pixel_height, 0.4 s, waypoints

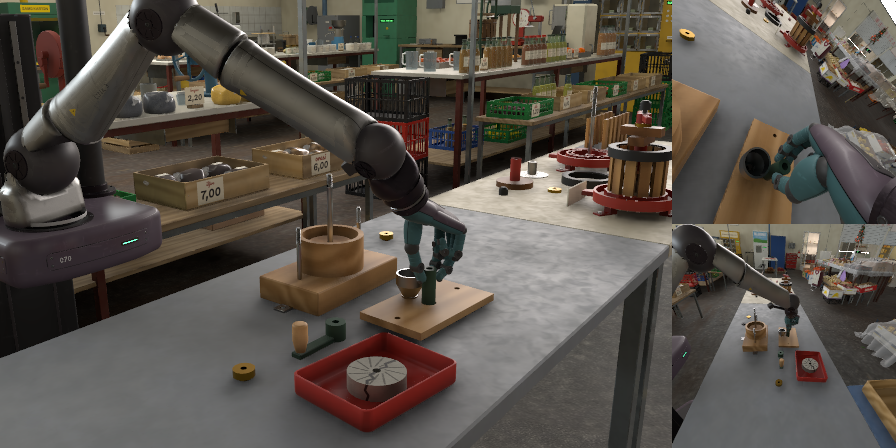R 141 379 1015, 0 100 0, 83 0 56, 13, tips 16 32 124, 24 59 125, 6 60 125, -9 40 63, -21 39 57. Base. Camera 446, 0 28 96, 100 1 0

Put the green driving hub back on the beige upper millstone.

R426239119500500500488t502519493i498489496m500492497r500500495l500501497 B500500500
